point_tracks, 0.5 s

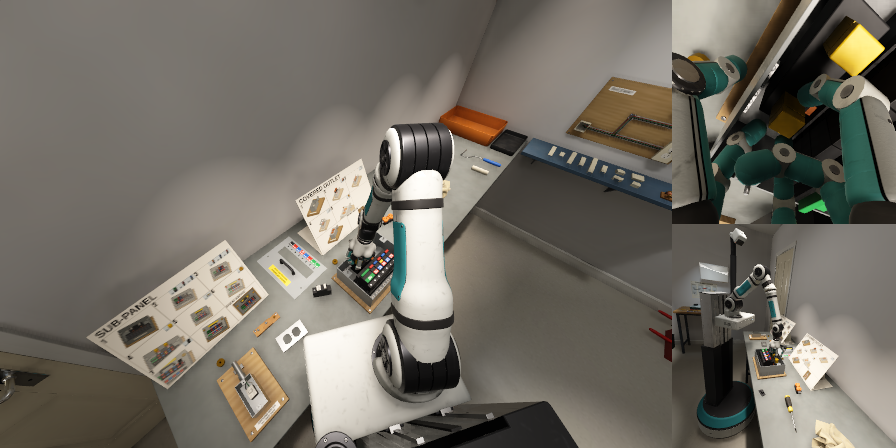R 96 158 952, -8 68 73, 44 68 -59, 54, tips 0 -59 147, 31 -10 147, -12 -17 93, -15 20 149, -24 -8 150. Base. Camera 921, 0 -64 -77
0: (362.2, 242.7, 0.865)
1: (353.2, 253.5, 0.974)
2: (361.9, 267.0, 0.931)
3: (0.000, -0.059, 0.147)
4: (0.031, -0.010, 0.147)
5: (-0.012, -0.017, 0.093)
6: (-0.015, 0.020, 0.149)
7: (-0.024, -0.008, 0.150)
base: (0.000, 0.000, 0.000)

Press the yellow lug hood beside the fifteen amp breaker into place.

0: (362.3, 240.4, 0.849)
1: (353.1, 251.3, 0.959)
2: (362.0, 265.1, 0.916)
4: (0.032, -0.011, 0.147)
5: (-0.012, -0.017, 0.094)
6: (-0.015, 0.021, 0.148)
7: (-0.025, -0.008, 0.148)
base: (0.000, 0.000, 0.001)
